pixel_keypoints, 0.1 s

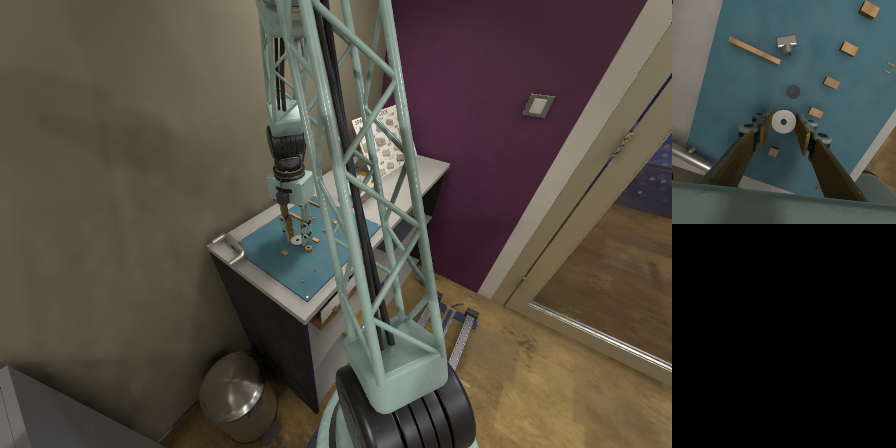R -134 41 887, 0 78 63, 93 24 -29, 45. Head -53 39. Camera 618, 0 -77 -63

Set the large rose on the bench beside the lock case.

R457472496454512495468517498 E501499
